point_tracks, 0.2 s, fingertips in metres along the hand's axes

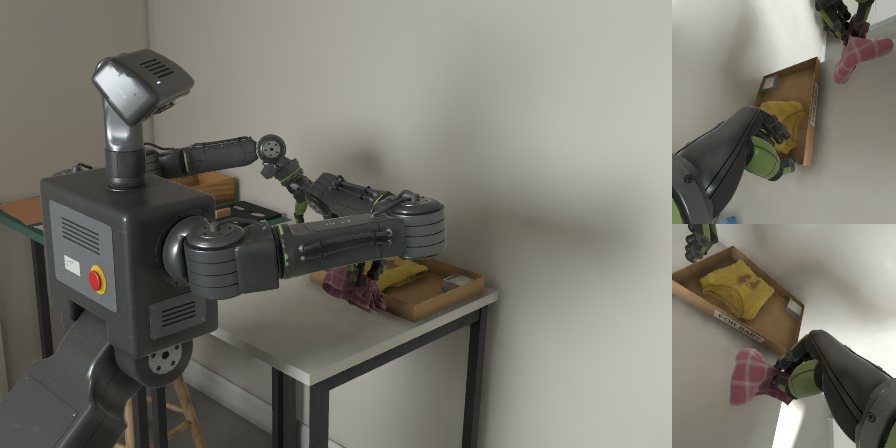R 52 106 1736, 0 95 30, 77 -19 61, 1, tips 16 33 125, 25 48 125, 3 50 126, -13 47 122, -28 49 109. L -48 26 1951, -1 95 31, -98 -6 16, 30, tips 15 -24 125, 21 -70 126, 4 -69 126, -13 -70 122, -27 -72 109. Base. Camera 753, 2 -95 -31
0: (360.9, 218.8, 1.699)
1: (356.4, 275.9, 1.730)
2: (363.9, 273.6, 1.742)
3 thumb: (0.016, 0.033, 0.125)
4 index: (0.025, 0.048, 0.125)
5 middle: (0.003, 0.050, 0.126)
6 ring: (-0.013, 0.047, 0.122)
7 little: (-0.028, 0.049, 0.109)
10: (314.1, 184.0, 1.914)
11: (303.3, 233.5, 1.956)
12: (324.6, 235.0, 1.947)
13 thumb: (0.015, -0.024, 0.125)
14 index: (0.021, -0.070, 0.126)
15 middle: (0.004, -0.069, 0.126)
16 ring: (-0.013, -0.070, 0.122)
17 little: (-0.027, -0.072, 0.109)
base: (0.000, 0.000, 0.000)

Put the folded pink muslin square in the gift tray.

0: (364.8, 215.5, 1.705)
1: (360.4, 272.5, 1.735)
2: (367.6, 270.2, 1.747)
3 thumb: (0.018, 0.058, 0.115)
4 index: (0.020, 0.036, 0.120)
5 middle: (0.004, 0.043, 0.122)
10: (315.5, 183.8, 1.917)
11: (304.6, 233.2, 1.958)
12: (326.0, 234.7, 1.950)
14 index: (0.021, -0.069, 0.126)
17 little: (-0.028, -0.072, 0.109)
